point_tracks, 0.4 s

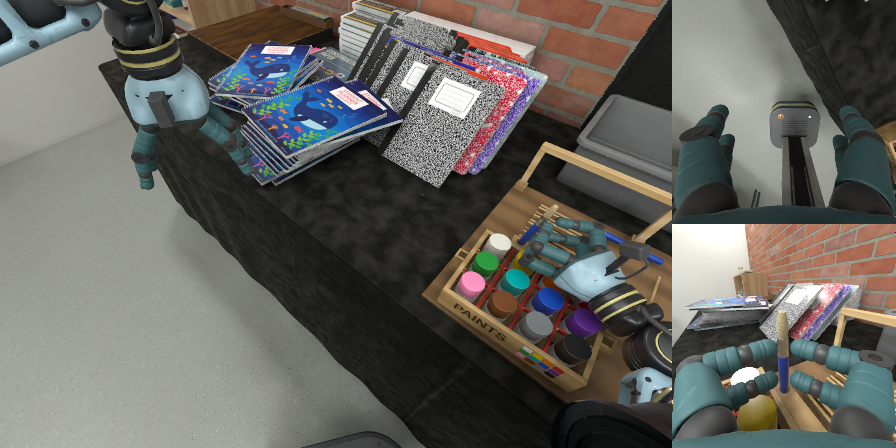R 341 0 531, -31 -74 60, 95 -24 20, 11, tips 19 -14 108, 19 14 108, -19 14 108, -19 -14 108. L -191 -82 443, 0 63 77, 98 -17 14, 112, tips 19 66 131, 19 -66 131, -19 -66 131, -19 66 131. Base. Camera 529, 0 -63 -78
0: (598.5, 284.7, 0.459)
1: (532.5, 225.5, 0.528)
2: (547.8, 221.0, 0.534)
3: (0.019, -0.014, 0.108)
4: (0.019, 0.014, 0.108)
5: (-0.019, 0.014, 0.108)
6: (-0.019, -0.014, 0.108)
10: (160.6, 79.0, 0.350)
11: (245.2, 157.3, 0.452)
12: (147.0, 170.6, 0.434)
13: (0.019, 0.066, 0.131)
14: (0.019, -0.066, 0.131)
15: (-0.019, -0.066, 0.131)
16: (-0.019, 0.066, 0.131)
base: (0.000, 0.000, 0.000)

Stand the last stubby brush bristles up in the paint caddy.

0: (677.9, 242.1, 0.382)
1: (576.1, 210.3, 0.487)
2: (594.7, 206.5, 0.493)
3: (0.019, -0.015, 0.109)
4: (0.019, 0.015, 0.109)
5: (-0.019, 0.015, 0.109)
6: (-0.019, -0.015, 0.109)
10: (160.5, 79.0, 0.350)
11: (245.3, 157.3, 0.452)
12: (147.0, 170.7, 0.434)
base: (0.000, 0.000, 0.001)
